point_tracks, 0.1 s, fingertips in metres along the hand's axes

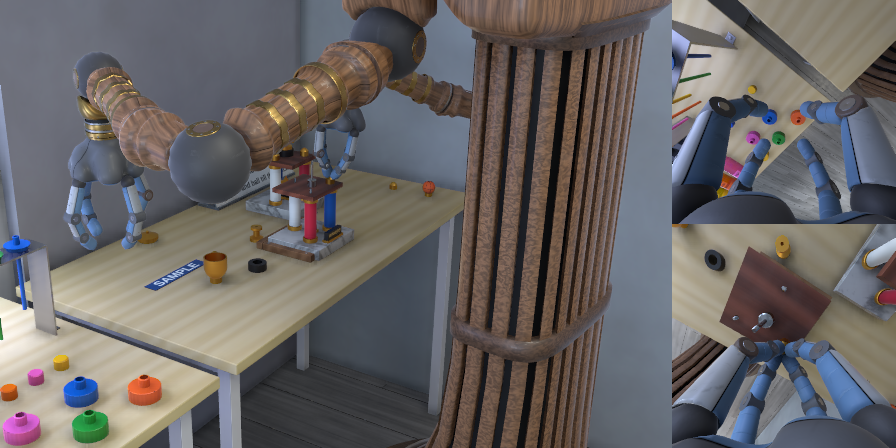R -11 -133 2184, -15 95 29, 71 -10 69, 5, tips 0 -12 178, 11 4 178, -4 12 178, -14 -2 180. L -402 16 1575, -2 93 37, 63 -27 72, 69, tips 0 45 179, 44 0 179, 0 -44 179, -44 0 179. Base. Camera 874, 2 -93 -37
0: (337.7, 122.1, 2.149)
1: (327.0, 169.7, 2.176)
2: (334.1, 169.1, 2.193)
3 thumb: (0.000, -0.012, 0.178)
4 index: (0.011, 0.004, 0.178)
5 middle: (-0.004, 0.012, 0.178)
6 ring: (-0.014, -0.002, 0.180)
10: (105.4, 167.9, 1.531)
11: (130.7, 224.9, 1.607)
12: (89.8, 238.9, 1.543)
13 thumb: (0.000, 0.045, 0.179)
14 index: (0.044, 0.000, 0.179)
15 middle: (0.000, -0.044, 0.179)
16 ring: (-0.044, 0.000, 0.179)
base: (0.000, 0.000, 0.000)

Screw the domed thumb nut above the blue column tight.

0: (337.6, 120.4, 2.148)
1: (327.3, 168.0, 2.176)
2: (333.5, 167.5, 2.190)
3 thumb: (0.000, -0.010, 0.177)
4 index: (0.009, 0.002, 0.177)
5 middle: (-0.001, 0.012, 0.179)
6 ring: (-0.011, -0.003, 0.178)
10: (105.7, 167.8, 1.530)
11: (130.9, 224.8, 1.607)
12: (89.9, 238.8, 1.542)
14 index: (0.045, 0.000, 0.179)
15 middle: (0.000, -0.045, 0.179)
